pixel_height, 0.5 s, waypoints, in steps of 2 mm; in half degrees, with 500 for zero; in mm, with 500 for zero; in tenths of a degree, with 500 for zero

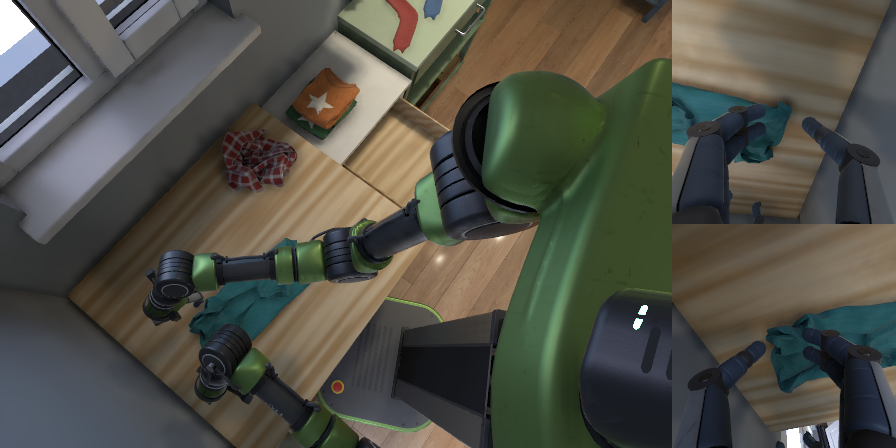R -345 1043 92, 0 100 0, 79 0 61, 40, tips 0 -29 146, 12 28 146, -12 28 147. L -221 1034 -65, 0 100 0, -55 0 -83, 40, tips 0 29 146, 12 -28 147, -12 -28 147. Base. Camera 1918, 3 96 28, 100 -3 0

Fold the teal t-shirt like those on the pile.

R183307434500498500499t500502500i500498500m500497500 L228375439500502500499t500498500i500502500m500502500 B500500500
